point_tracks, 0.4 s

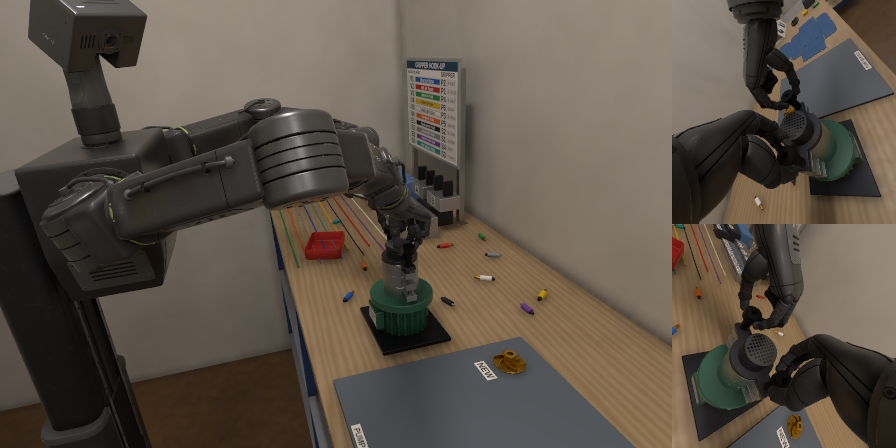R 139 46 885, 7 93 35, 70 -30 64, 20, tips 14 24 104, 20 55 104, 5 58 104, -8 34 51, -17 33 47. L 118 10 982, 8 92 39, -64 -25 73, 21, tips 11 -23 104, 20 -56 105, 5 -56 104, -8 -34 51, -18 -34 46. Base. Camera 604, -9 -92 -37
0: (404.1, 187.9, 0.842)
1: (399.0, 249.6, 0.872)
2: (411.3, 242.9, 0.898)
3: (0.014, 0.024, 0.104)
4: (0.020, 0.055, 0.104)
5: (0.005, 0.058, 0.104)
6: (-0.008, 0.034, 0.051)
7: (-0.017, 0.033, 0.047)
10: (386.8, 174.8, 0.935)
11: (382.3, 225.0, 0.997)
12: (395.7, 229.8, 0.967)
13: (0.011, -0.023, 0.104)
14: (0.020, -0.056, 0.105)
15: (0.005, -0.056, 0.104)
16: (-0.008, -0.034, 0.051)
17: (-0.018, -0.034, 0.046)
base: (0.000, 0.000, 0.000)

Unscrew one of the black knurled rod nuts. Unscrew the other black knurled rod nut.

0: (405.2, 187.6, 0.840)
1: (409.3, 248.3, 0.872)
2: (405.2, 243.3, 0.895)
3: (0.013, 0.039, 0.099)
4: (0.019, 0.050, 0.103)
5: (0.005, 0.049, 0.101)
6: (-0.008, 0.034, 0.048)
7: (-0.017, 0.033, 0.044)
10: (386.0, 174.1, 0.936)
11: (382.7, 227.7, 0.980)
12: (394.4, 226.4, 0.981)
13: (0.015, -0.038, 0.100)
14: (0.019, -0.048, 0.103)
15: (0.005, -0.050, 0.102)
16: (-0.008, -0.035, 0.048)
17: (-0.018, -0.034, 0.043)
